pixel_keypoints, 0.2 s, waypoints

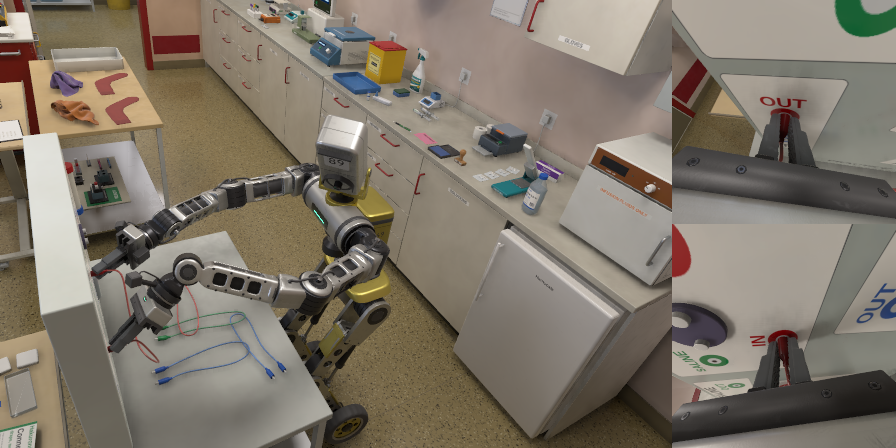R -565 112 1118, -54 55 -64, -24 63 74, 12. L -455 248 975, -67 73 -13, -51 -33 79, 12. Base. Camera 1168, 11 -80 -59

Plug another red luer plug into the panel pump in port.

R298529499257568503258575495 L323610499280670493282677503
